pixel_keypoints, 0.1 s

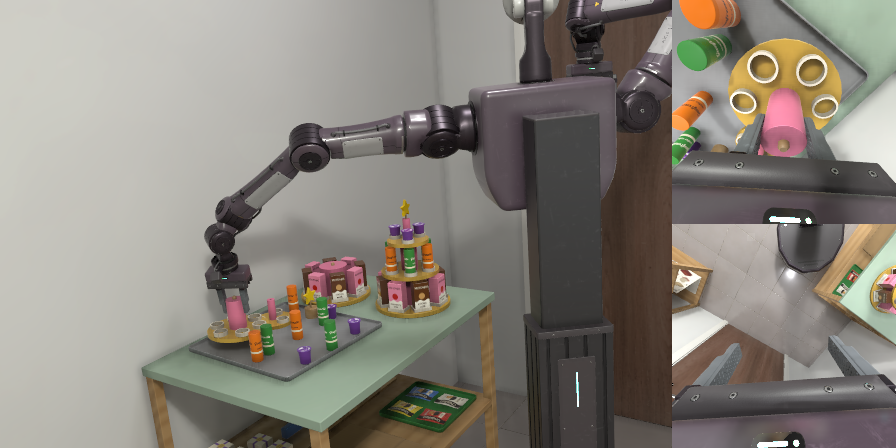R 695 -318 1897, 10 97 23, -99 10 1, 110. L -267 224 1851, 14 89 42, -97 4 23, 47. Base. Camera 730, -10 -97 -23

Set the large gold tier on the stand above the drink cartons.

R750259500 L397545508396604507415604507 B500500500
